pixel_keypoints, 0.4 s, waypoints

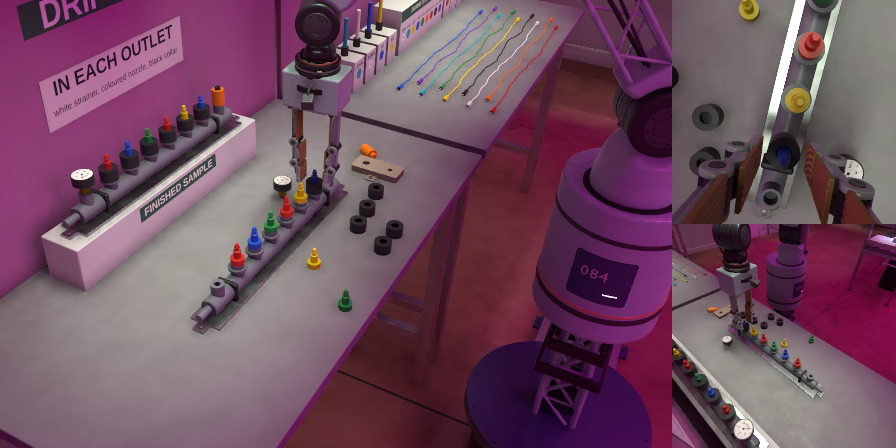R -46 -111 1531, -4 81 59, -93 -24 26, 48. Base. Camera 919, 4 -81 -59

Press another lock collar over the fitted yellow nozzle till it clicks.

R504313501517394501485382502 B500500500
